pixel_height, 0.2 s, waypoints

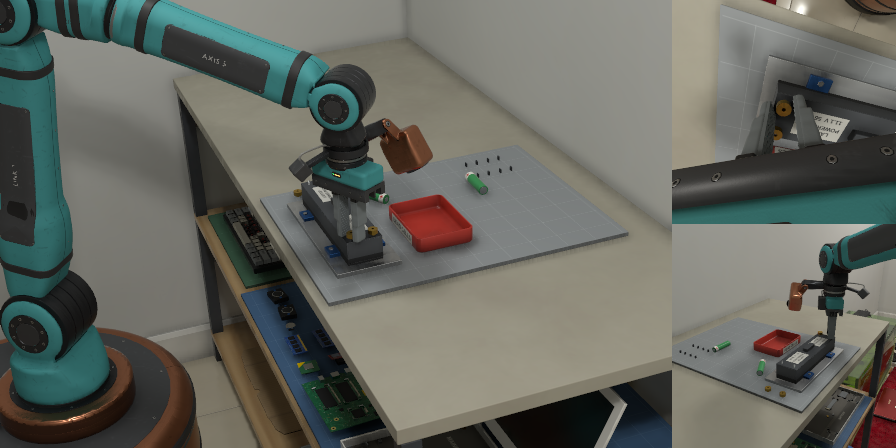R -33 825 1561, -1 100 1, -73 -1 68, 22. Camera 898, -3 46 89, 100 7 0

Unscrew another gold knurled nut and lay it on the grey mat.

R350230073499573500500
